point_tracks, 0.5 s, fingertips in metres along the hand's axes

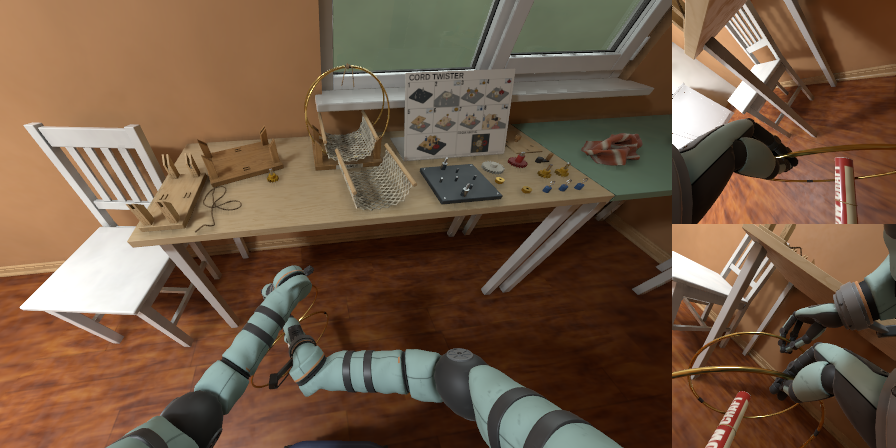R -139 310 674, -28 49 82, -28 -86 42, 0, tips 11 48 99, 17 35 102, 3 37 104. L -177 238 726, 8 68 72, 94 20 -28, 0, tips 10 -43 102, 18 -39 104, 3 -44 106. Base. Head 0 32. Camera 1262, 0 -69 -73
0: (291.9, 325.8, 0.575)
1: (287.1, 335.2, 0.669)
2: (285.8, 327.8, 0.678)
3 thumb: (0.011, 0.048, 0.099)
4 index: (0.017, 0.035, 0.102)
5 middle: (0.003, 0.037, 0.104)
10: (266.4, 280.5, 0.640)
11: (280.4, 301.3, 0.724)
12: (274.8, 299.4, 0.729)
13 thumb: (0.010, -0.043, 0.102)
14 index: (0.018, -0.039, 0.104)
15 middle: (0.003, -0.044, 0.106)
base: (0.000, 0.000, 0.000)
head: (0.000, 0.559)

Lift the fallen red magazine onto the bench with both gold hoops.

0: (291.7, 325.0, 0.573)
1: (286.9, 334.5, 0.667)
2: (285.5, 327.1, 0.676)
3 thumb: (0.016, 0.060, 0.092)
4 index: (0.016, 0.025, 0.097)
5 middle: (0.004, 0.031, 0.100)
10: (266.0, 279.9, 0.637)
11: (280.2, 300.8, 0.721)
12: (274.5, 298.9, 0.726)
13 thumb: (0.010, -0.053, 0.098)
14 index: (0.017, -0.035, 0.102)
15 middle: (0.004, -0.037, 0.103)
head: (0.002, 0.561)
